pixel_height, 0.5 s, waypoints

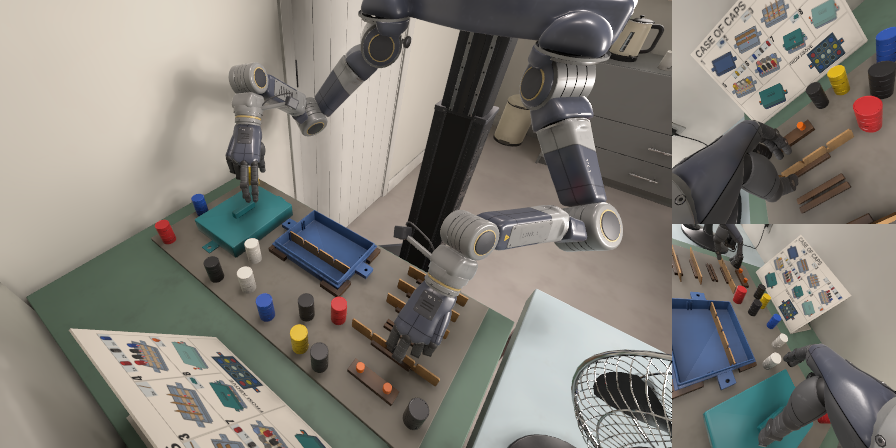R -186 485 644, 0 100 1, -5 1 -100, 96, tips 15 -12 123, 23 106 124, 6 106 125, -10 40 66, -21 39 59. L 141 576 280, 0 100 -1, 62 1 78, 29, tips 15 -25 125, 24 -69 126, 6 -69 125, -10 -40 66, -21 -39 59. Base. Camera 656, 1 70 72, 100 -2 0

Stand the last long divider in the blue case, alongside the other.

R256181171t500500500i500500500r500500501l500500500 L407348070501499500499t500500500i500500500m500500500r500500500l500499499 B500500500
